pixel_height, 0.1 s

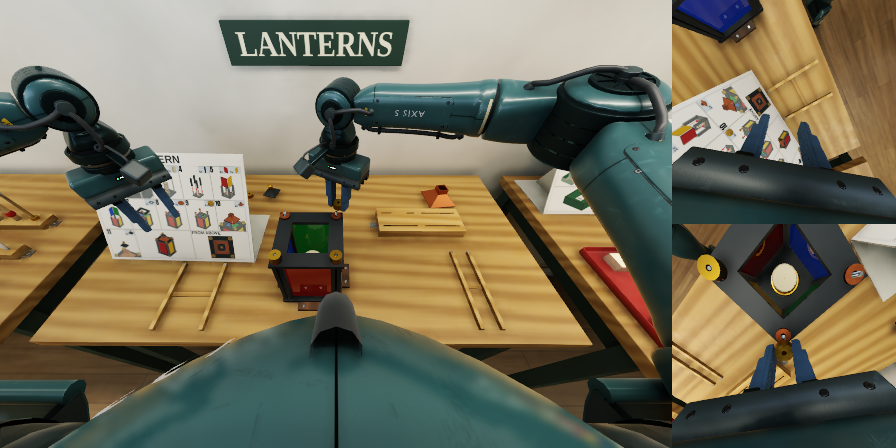R 5 347 370, 0 100 0, -86 0 51, 22. L -339 313 293, 0 100 -1, -70 0 -72, 40. Base. Head 0 49. Camera 566, 0 75 66, 100 0 0

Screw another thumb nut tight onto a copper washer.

R337203218500500500478 L158216254 B500500500
